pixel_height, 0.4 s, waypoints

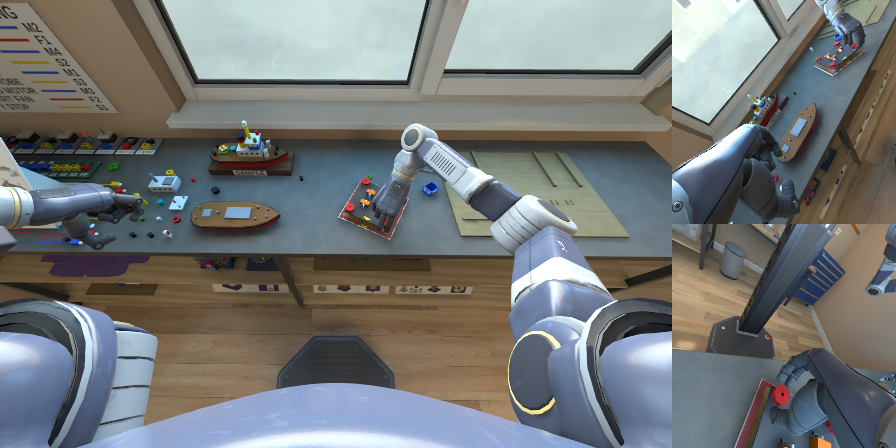R 156 581 379, -1 100 0, -54 -1 -84, 35, tips 14 21 125, 24 71 125, 6 71 126, -10 41 61, -22 41 55. L -419 401 241, 1 100 0, -48 0 -88, 21, tips 17 -22 107, 17 -72 108, 6 -43 74, -10 -40 66, -21 -39 60. Base. Head 0 57. Camera 633, 0 84 54, 100 0 0

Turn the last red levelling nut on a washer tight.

R387220055501497500497t500504500i500498500m501497500r500499505l501499505 L125229232500499499501t500500500i500501501m500500501r500500500l501500500 B500501500 E502499
